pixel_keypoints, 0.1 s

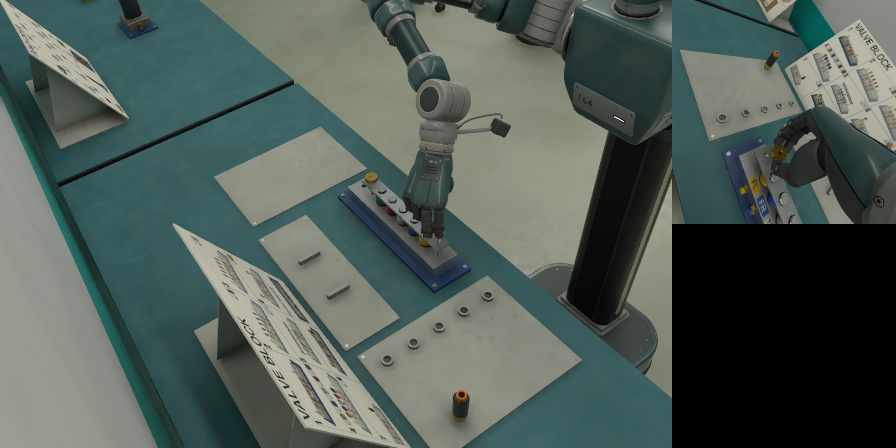R 181 2 1113, 10 69 71, -33 70 -63, 18, tips 14 28 124, 24 62 126, 6 60 125, -10 43 56, -22 41 51. Base. Camera 1733, -11 -70 -71

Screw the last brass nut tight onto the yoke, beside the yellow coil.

R602430500602498496599510504t502518494i498489497m500494497r500500500l500500500 B500500500
